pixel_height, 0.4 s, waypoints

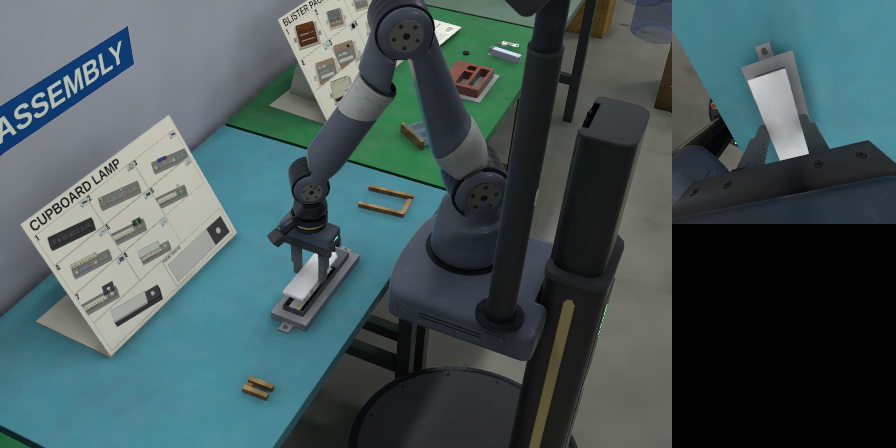R -49 1131 1250, -1 100 1, -89 -1 47, 45. Base. Camera 1204, 0 63 78, 100 0 0

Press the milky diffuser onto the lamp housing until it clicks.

R309275061499500500490 B500500500
